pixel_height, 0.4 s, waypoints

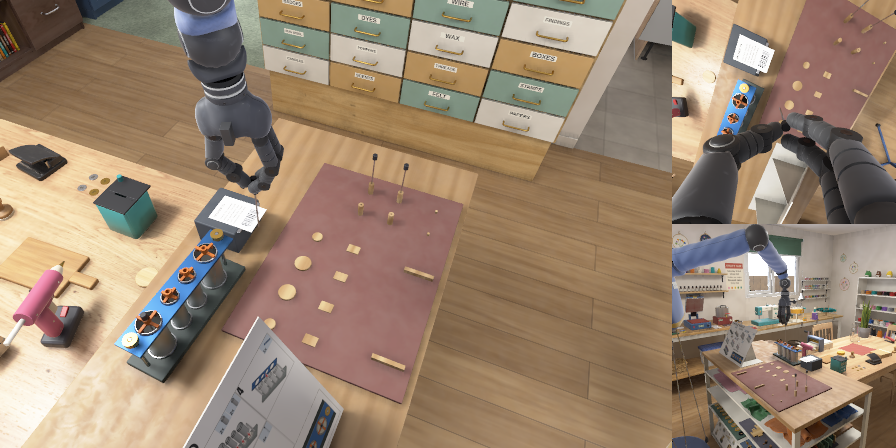R -135 563 560, 6 100 4, 100 -6 -6, 0, tips 0 -13 176, 15 13 179, -15 7 176. Base. Camera 909, 2 77 63, 100 -2 0

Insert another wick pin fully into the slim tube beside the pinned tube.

R162202366500481501500t500505498i500492497m500501500 B500500500
